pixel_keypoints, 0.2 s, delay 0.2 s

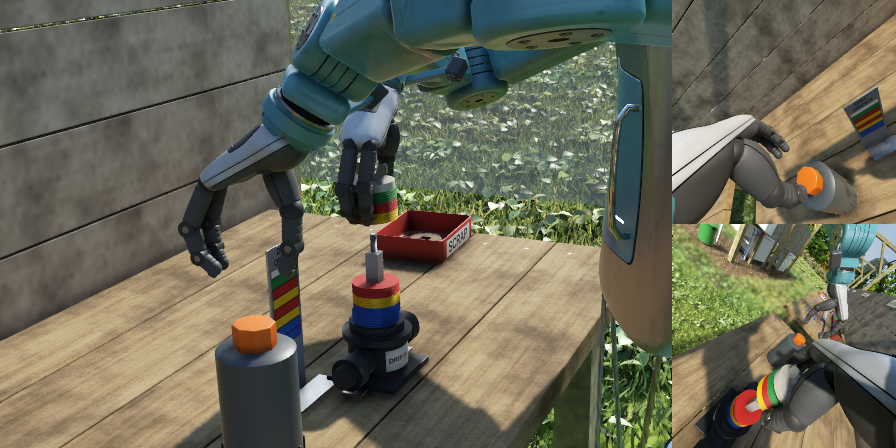R 42 -21 1073, 4 96 28, -41 27 -87, 50, tips 15 12 124, 21 77 125, 4 76 125. L -79 34 868, 5 96 29, 95 4 -30, 52, tips 15 -13 124, 21 -80 126, 4 -80 125. Base. Camera 509, -5 -95 -30

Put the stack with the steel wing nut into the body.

R532353506544496500527516512t501510499i500493499m500497499 L405364500449556501382551499t500500500i500500500m500500500 B500500500
